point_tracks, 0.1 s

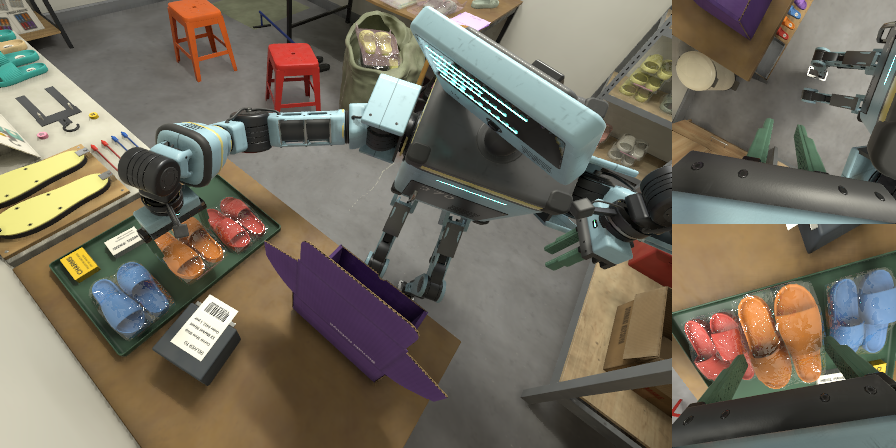R -349 29 693, -14 57 81, -65 56 -51, 106. L 437 65 611, -28 51 81, 35 -74 58, 30. Base. Camera 1498, 12 -57 -81
0: (165.5, 202.9, 0.596)
1: (205.8, 220.2, 0.725)
2: (155.4, 252.8, 0.660)
10: (614.2, 225.3, 0.514)
11: (551.9, 245.5, 0.626)
12: (553.6, 265.5, 0.597)
base: (0.000, 0.000, 0.000)

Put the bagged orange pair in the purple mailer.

0: (181.3, 189.3, 0.587)
1: (218.6, 209.9, 0.715)
2: (171.1, 240.6, 0.654)
10: (614.2, 224.9, 0.514)
11: (551.8, 245.2, 0.626)
12: (553.5, 265.2, 0.597)
